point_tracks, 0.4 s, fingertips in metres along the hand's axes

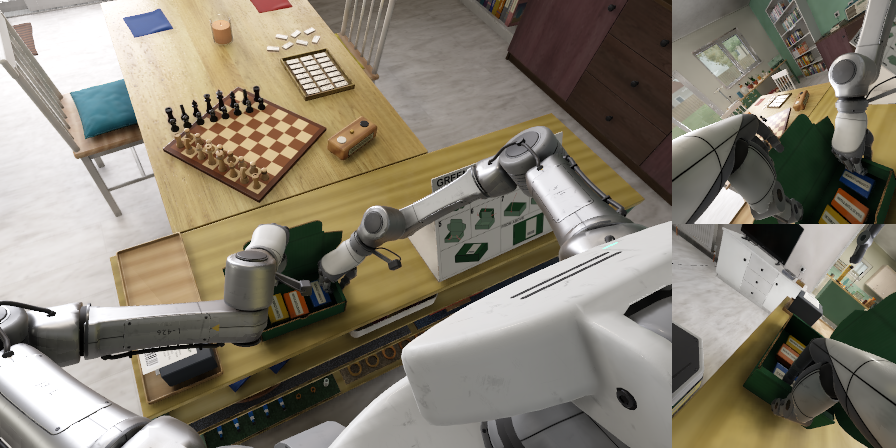R 0 160 1099, -6 58 81, -92 28 -27, 4, tips 16 36 134, 17 65 136, 7 47 80, -11 44 71. L -117 75 902, -4 43 90, -8 90 -43, 51, tips 11 -5 134, 16 -97 135, 7 -47 80, -11 -44 71. Base. Camera 1779, 6 -57 -82
0: (338.0, 262.3, 1.002)
1: (339.3, 284.6, 1.102)
2: (330.7, 287.7, 1.096)
3 thumb: (0.016, 0.036, 0.134)
4 index: (0.017, 0.065, 0.136)
5 middle: (0.007, 0.047, 0.080)
6 ring: (-0.011, 0.044, 0.071)
10: (274.0, 236.0, 0.793)
11: (276.4, 275.2, 0.886)
12: (281.0, 243.4, 0.917)
13 thumb: (0.011, -0.005, 0.134)
14 index: (0.016, -0.097, 0.135)
15 middle: (0.007, -0.047, 0.080)
16 ring: (-0.011, -0.044, 0.071)
base: (0.000, 0.000, 0.000)

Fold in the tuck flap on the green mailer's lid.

0: (334.2, 257.3, 1.022)
1: (338.3, 286.4, 1.110)
2: (331.1, 289.0, 1.105)
3 thumb: (0.016, 0.037, 0.135)
4 index: (0.018, 0.056, 0.136)
5 middle: (0.007, 0.047, 0.079)
10: (267.2, 220.4, 0.795)
11: (269.8, 260.6, 0.889)
12: (276.0, 229.5, 0.919)
15 middle: (0.007, -0.047, 0.079)
